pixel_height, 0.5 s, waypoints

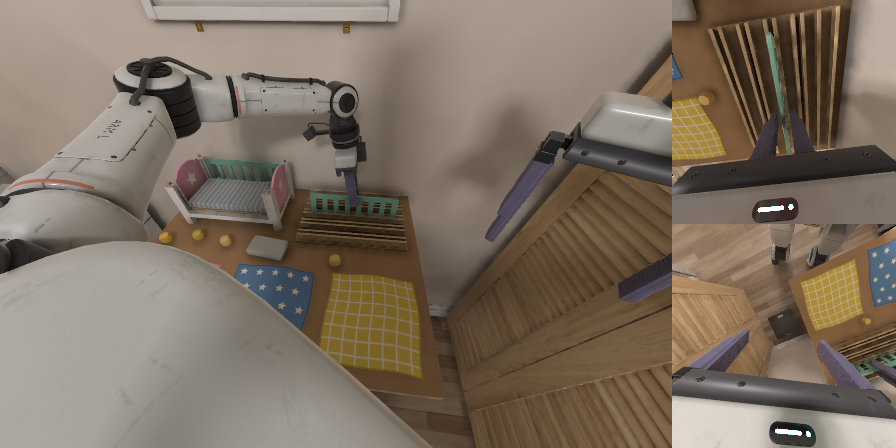R 271 223 165, -1 100 0, -79 0 62, 128. L 51 402 495, 17 99 -2, 11 0 99, 21. Base. Head 38 45. Camera 476, 0 71 70, 100 0 0

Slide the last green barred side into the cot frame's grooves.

R556255253 L353199070500500500479 B500500500
